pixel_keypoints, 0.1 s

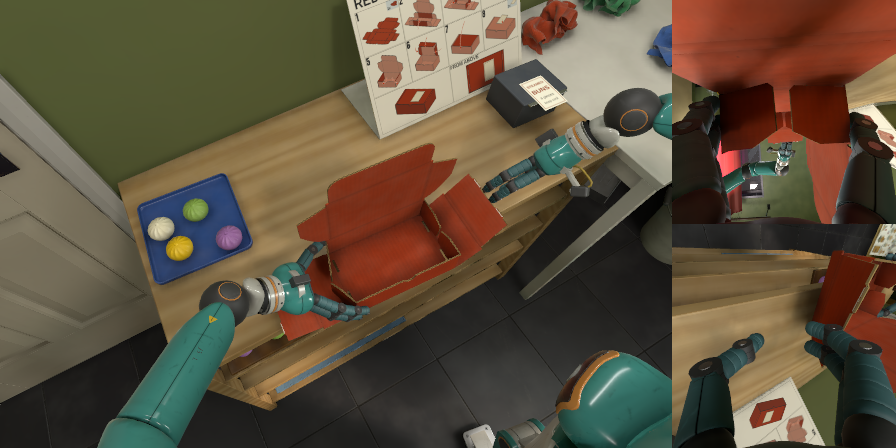R 319 -66 769, -57 44 69, -69 19 -70, 45, tips 0 -31 146, 12 31 147, -12 31 147. L 12 98 741, 76 -10 64, -39 -86 33, 126, tips 0 79 143, 12 -76 146, -12 -74 146. Base. Camera 1531, -5 -48 -88

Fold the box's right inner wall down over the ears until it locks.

R713406511662453507649459512t500502500i500498500m500498500 L452597502492529501521629503t500497501i500504501m500502500 B500500500
